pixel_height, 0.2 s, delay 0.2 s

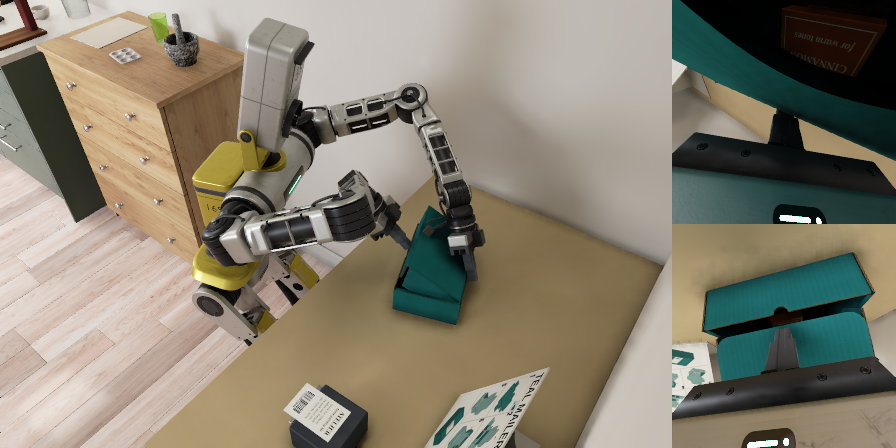R 149 966 973, 63 74 -23, 34 0 94, 0. L 309 1010 898, 21 83 -52, 47 38 79, 0. Base. Camera 1082, -2 68 74, 100 3 0

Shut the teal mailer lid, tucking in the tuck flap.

R405245109500500500500 L473278065495500486501
